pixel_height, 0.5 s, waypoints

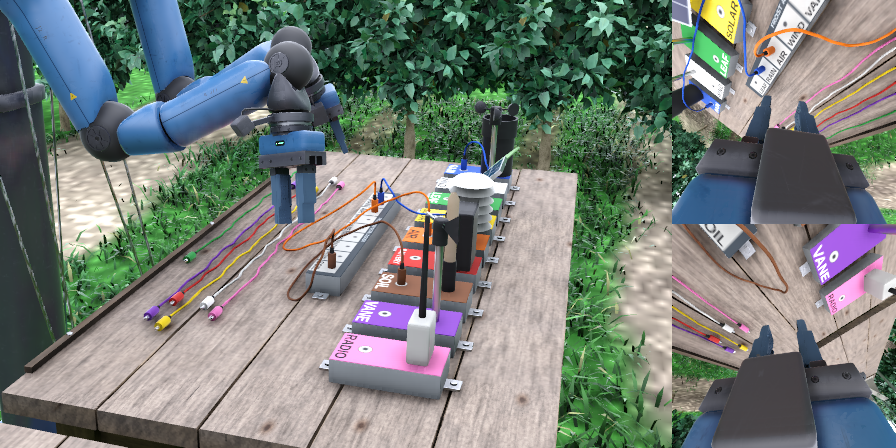R -57 419 1197, 5 94 -33, 76 -25 -59, 36. L -3 424 1606, 34 92 21, -92 37 -10, 36. Base. Camera 582, 0 34 94, 100 -1 0

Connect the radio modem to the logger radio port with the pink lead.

R233254101460486543500 L337152101562516521500 B500500500
